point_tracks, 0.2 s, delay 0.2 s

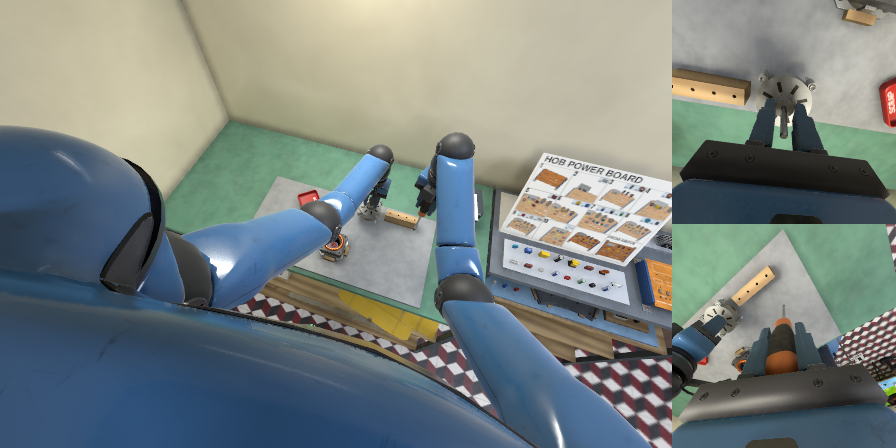R 261 -51 801, 0 50 87, 71 61 -35, 30. L 124 -77 977, 0 49 87, -94 -29 16, 26. Base. Head 25 60. Camera 912, 0 -49 -87
0: (438.6, 179.0, 0.697)
1: (418.0, 200.4, 0.810)
2: (432.3, 210.6, 0.792)
10: (374.5, 179.9, 0.873)
11: (364.0, 199.5, 0.981)
12: (376.5, 203.1, 0.974)
base: (0.000, 0.000, 0.000)
head: (0.441, 1.053)

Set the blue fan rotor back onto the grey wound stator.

0: (438.6, 179.0, 0.697)
1: (418.8, 200.9, 0.808)
2: (431.5, 210.0, 0.793)
10: (374.5, 179.9, 0.873)
11: (367.5, 200.5, 0.979)
12: (372.9, 202.1, 0.975)
head: (0.438, 1.053)
